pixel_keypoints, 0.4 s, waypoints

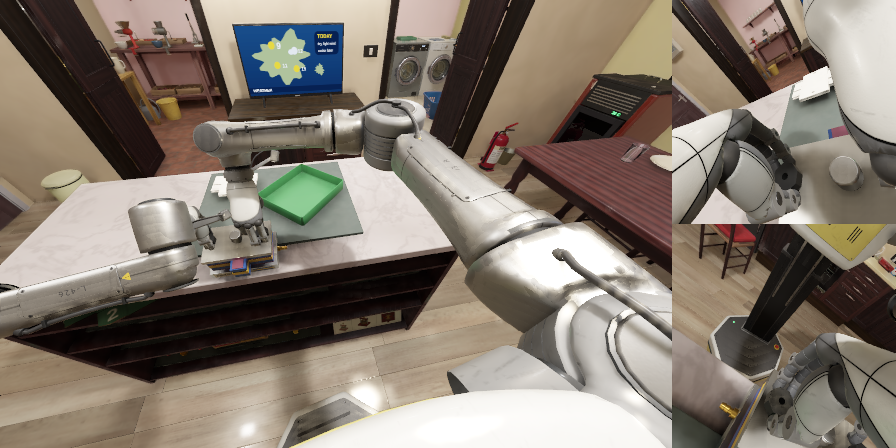R -200 22 600, -4 59 81, 19 80 -57, 25, tips 15 28 134, 26 71 136, 7 69 135, -11 47 60. L -334 40 582, -3 58 81, 59 67 -46, 26, tips 15 -29 134, 26 -71 136, 6 -71 135, -11 -47 60. Base. Head -19 46. Camera 571, 0 -69 -72

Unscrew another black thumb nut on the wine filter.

R413466500426499504426523497t500499500i500500499m500501500r500499500 L349478499376533496369512502t500501500i500499500m500499500r500501500 B500500500 E500500
